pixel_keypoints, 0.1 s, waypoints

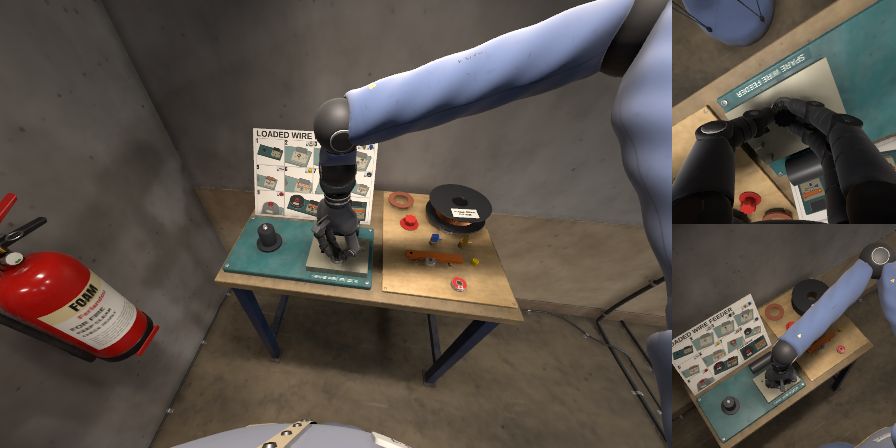R 3 74 690, 0 71 70, -76 -46 46, 15, tips 0 -23 177, 15 14 178, -15 15 178. Camera 614, 0 -71 -71

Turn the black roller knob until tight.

R501490500502540504498533499t500501500i500501500m500501500
